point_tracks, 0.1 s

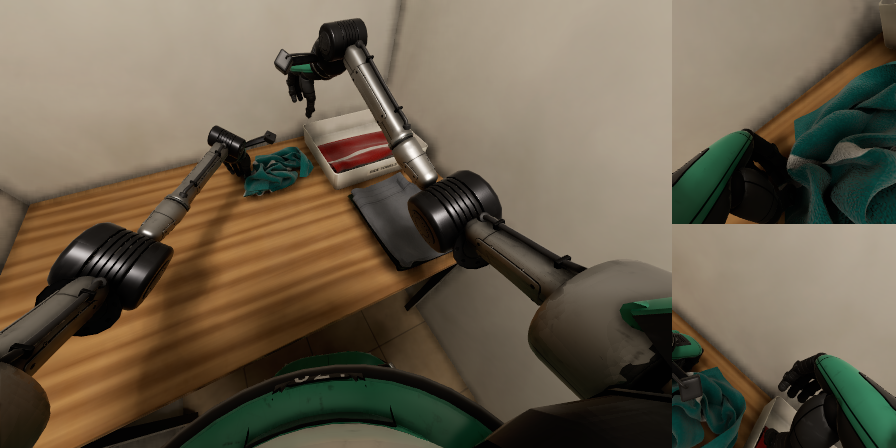R -86 -304 570, -15 40 91, -54 -80 26, 46, tips 15 16 124, 21 77 125, 4 77 125, -13 78 122, -28 80 109. L -289 -165 735, -4 55 83, 43 76 -49, 6, tips 16 -39 122, 21 -59 124, 4 -60 124, -13 -57 121, -28 -59 109. Base. Head -7 49. Camera 526, 1 -58 -82
0: (301.9, 52.3, 0.461)
1: (307.8, 112.3, 0.561)
2: (294.9, 95.3, 0.579)
3: (0.015, 0.016, 0.124)
4: (0.021, 0.077, 0.125)
5: (0.004, 0.077, 0.125)
6: (-0.013, 0.078, 0.122)
7: (-0.028, 0.080, 0.109)
10: (234.5, 141.3, 0.636)
11: (247.7, 175.2, 0.729)
12: (245.9, 170.1, 0.742)
13: (0.016, -0.039, 0.122)
14: (0.021, -0.059, 0.124)
15: (0.004, -0.060, 0.124)
16: (-0.013, -0.057, 0.121)
17: (-0.028, -0.059, 0.109)
base: (0.000, 0.000, 0.000)
head: (-0.119, 0.851)

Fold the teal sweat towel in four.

0: (301.7, 52.3, 0.462)
1: (307.8, 112.3, 0.562)
2: (294.8, 95.2, 0.580)
3: (0.015, 0.017, 0.124)
4: (0.021, 0.078, 0.125)
6: (-0.012, 0.077, 0.122)
7: (-0.028, 0.079, 0.109)
10: (235.4, 142.1, 0.638)
11: (248.7, 176.2, 0.730)
12: (246.6, 170.4, 0.744)
13: (0.015, -0.038, 0.123)
14: (0.021, -0.059, 0.125)
15: (0.004, -0.060, 0.125)
